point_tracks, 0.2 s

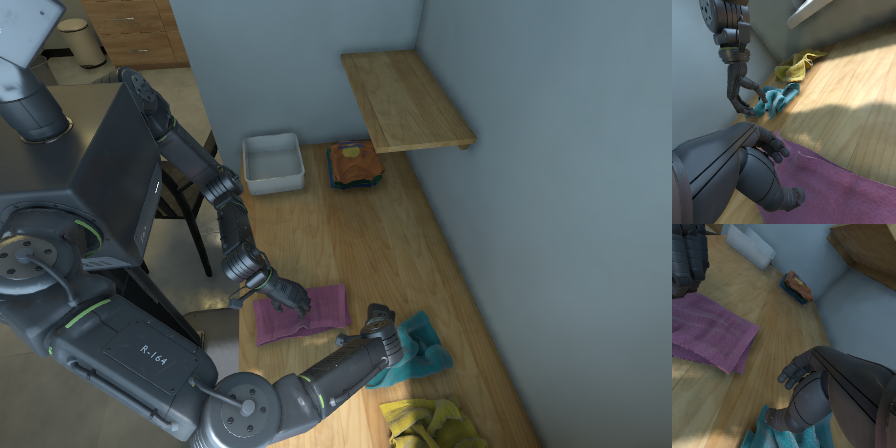R 88 255 812, -2 62 78, 18 -77 61, 34, tips 13 16 104, 18 63 105, 3 63 105, -10 63 102, -23 64 92. L -116 224 835, -1 63 78, -97 -20 14, 40, tips 13 -13 105, 18 -66 105, 4 -66 105, -11 -66 102, -23 -68 92. Base. Camera 864, 2 -62 -78
0: (376.1, 305.7, 0.718)
1: (369.2, 336.9, 0.795)
2: (371.7, 316.1, 0.828)
3: (0.013, 0.016, 0.104)
4: (0.018, 0.063, 0.105)
5: (0.003, 0.063, 0.105)
6: (-0.010, 0.063, 0.102)
7: (-0.023, 0.064, 0.092)
10: (284.4, 288.7, 0.742)
11: (278.1, 308.4, 0.839)
12: (300.7, 313.9, 0.831)
13: (0.013, -0.013, 0.105)
14: (0.018, -0.066, 0.105)
15: (0.004, -0.066, 0.105)
16: (-0.011, -0.066, 0.102)
17: (-0.023, -0.068, 0.092)
base: (0.000, 0.000, 0.000)

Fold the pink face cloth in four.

0: (378.6, 307.1, 0.715)
1: (371.6, 338.3, 0.792)
2: (373.7, 317.3, 0.825)
3: (0.013, 0.017, 0.105)
4: (0.018, 0.062, 0.106)
5: (0.003, 0.062, 0.104)
10: (288.0, 284.8, 0.754)
11: (280.9, 306.3, 0.848)
12: (304.3, 307.6, 0.847)
14: (0.017, -0.066, 0.105)
